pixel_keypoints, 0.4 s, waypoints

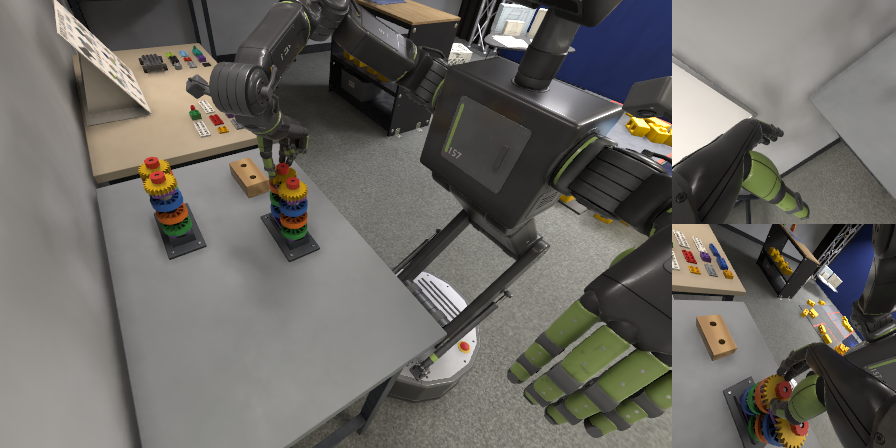R -116 -121 648, -8 69 72, 42 -63 65, 33, tips 15 23 125, 24 71 126, 6 70 125, -10 40 66, -21 40 59. L 203 104 278, -7 70 72, 84 -34 41, 96, tips 15 12 123, 21 -106 124, 4 -106 125, -13 -107 122, -28 -104 102. Base. Camera 565, 7 -70 -71

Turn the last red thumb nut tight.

R440328500437420500449404495t500500500i500500500m500501501r500500500l500500500 L843549500 B500500500
